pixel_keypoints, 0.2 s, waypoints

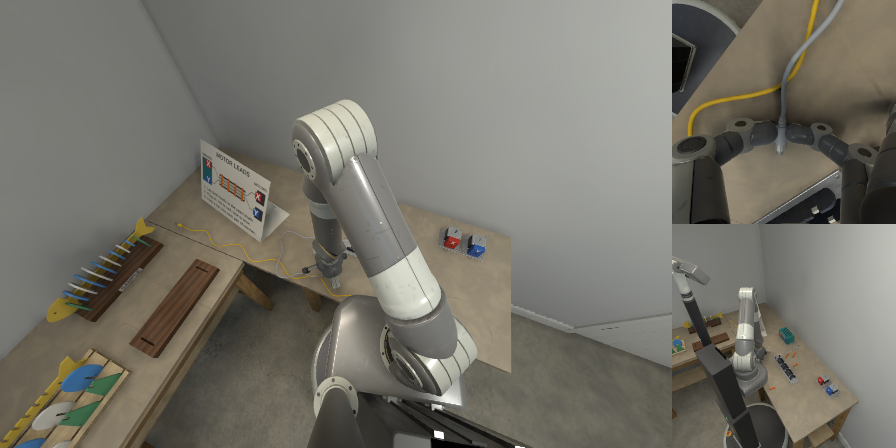R -25 199 922, -2 48 88, -34 -83 45, 7, tips 0 -19 157, 30 117 163, 0 11 158, -30 117 163. Base. Camera 1693, 0 -53 -85

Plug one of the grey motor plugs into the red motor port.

R493555489493572493492567487t500514493i500492506m500481490r500492506
